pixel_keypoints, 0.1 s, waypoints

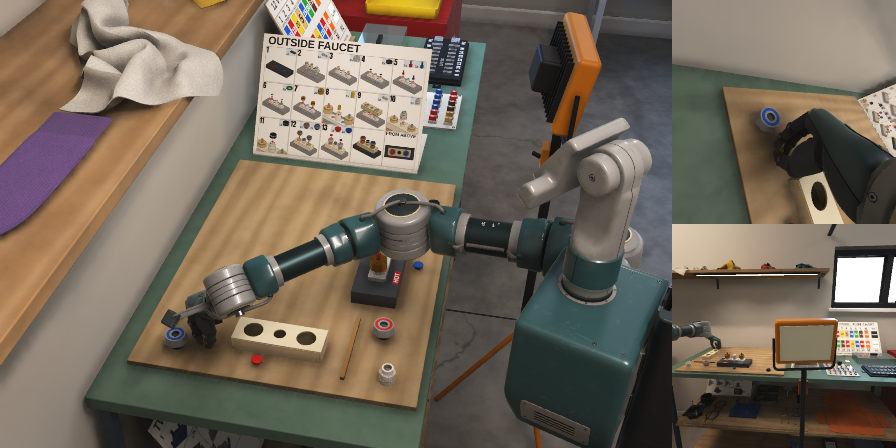R -241 215 1568, 2 79 62, -54 -51 67, 2, tips 14 37 124, 24 56 126, 6 53 125, -10 40 62, -21 39 55. Base. Camera 1152, 0 -80 -60

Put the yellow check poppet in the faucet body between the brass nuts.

R362594496372669497368661495t501507498i499494498m500498499r500500498l500500499 B500500500
